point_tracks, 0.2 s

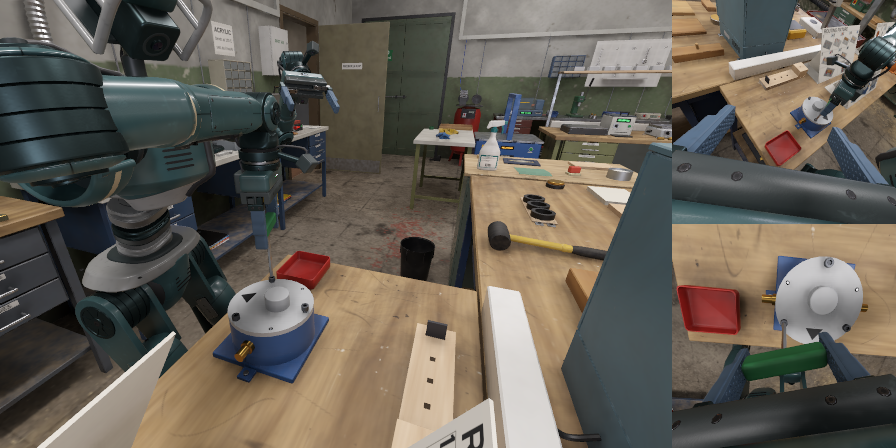R -127 14 584, 0 92 40, -3 40 -92, 79. L -55 -294 787, 33 78 -53, -90 10 -42, 110. Base. Camera 443, 0 -91 -40
0: (260.6, 166.6, 0.537)
1: (272.5, 220.1, 0.630)
2: (259.9, 242.6, 0.539)
10: (300.0, 79.2, 0.850)
11: (287.9, 103.8, 0.759)
12: (336.4, 106.7, 0.814)
base: (0.000, 0.000, 0.000)

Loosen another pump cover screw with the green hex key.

0: (260.8, 166.2, 0.536)
1: (281.3, 221.6, 0.620)
2: (250.4, 239.7, 0.547)
10: (300.0, 79.2, 0.850)
11: (287.9, 103.7, 0.759)
12: (336.4, 106.7, 0.814)
